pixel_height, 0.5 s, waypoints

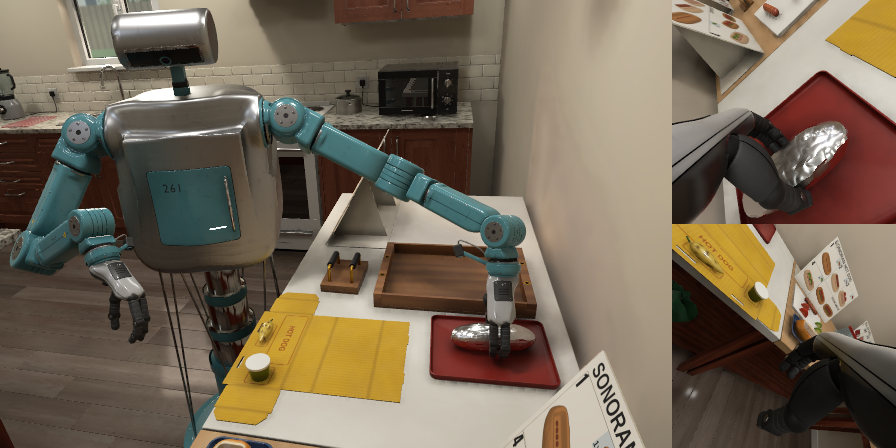R -457 553 775, -17 96 -24, 82 0 -57, 59, tips 15 10 124, 21 84 125, 4 84 125. L 283 638 798, 2 97 22, 11 -23 97, 64, tips 15 -7 124, 21 -86 125, 4 -85 126. Base. Camera 670, -3 41 91, 100 7 0

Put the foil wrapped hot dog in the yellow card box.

R125328117500500500501t500500500i500500500m500500500 L491335032499500500491t500500500i500509500m500511500 B499500500
